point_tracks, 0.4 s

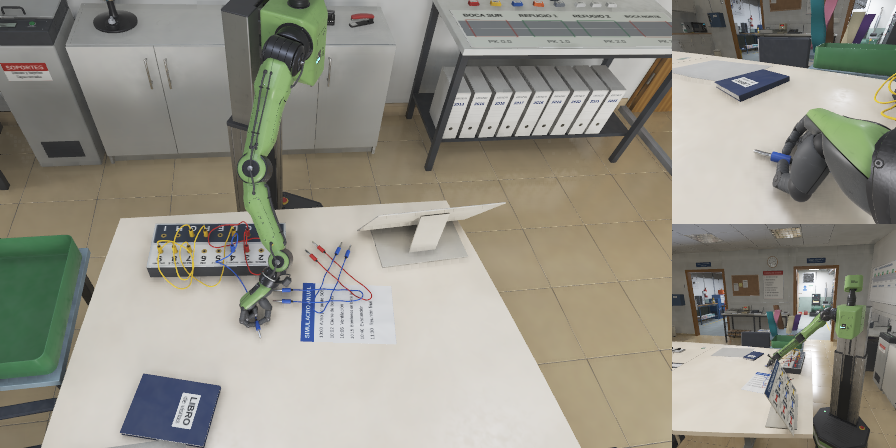R -244 315 1474, 9 94 34, -95 18 -25, 3, tips 18 33 106, 19 57 109, 6 45 63, -10 43 56. Base. Camera 1358, 8 -63 -77
0: (250.0, 290.5, 1.434)
1: (259.5, 324.2, 1.477)
2: (252.3, 325.9, 1.472)
3: (0.018, 0.033, 0.106)
4: (0.019, 0.057, 0.109)
5: (0.006, 0.045, 0.063)
6: (-0.010, 0.043, 0.056)
base: (0.000, 0.000, 0.000)

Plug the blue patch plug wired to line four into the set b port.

0: (249.2, 282.7, 1.401)
1: (258.6, 317.5, 1.444)
2: (251.9, 319.1, 1.439)
3: (0.017, 0.035, 0.105)
4: (0.019, 0.053, 0.106)
5: (0.006, 0.044, 0.066)
6: (-0.010, 0.042, 0.058)
